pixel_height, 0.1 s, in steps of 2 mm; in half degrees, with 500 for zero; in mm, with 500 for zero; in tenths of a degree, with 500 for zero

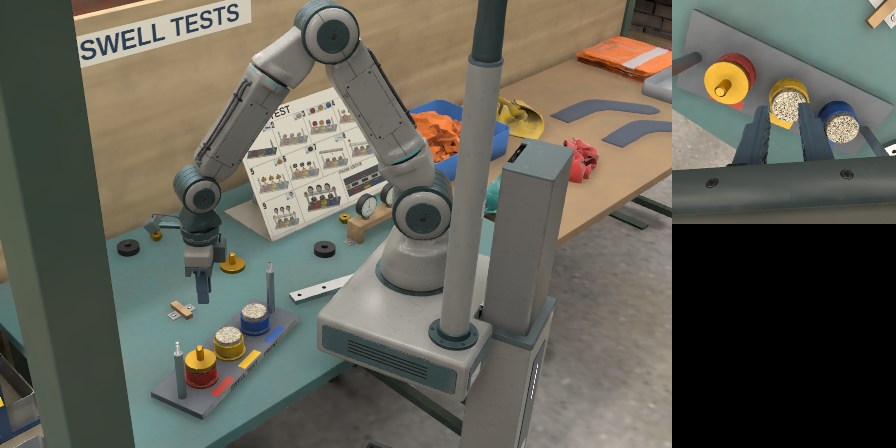R -228 964 1306, 0 100 0, -1 0 100, 24. Base. Camera 1967, 1 53 85, 100 -2 0

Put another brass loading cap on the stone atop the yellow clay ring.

R209276496500500499503
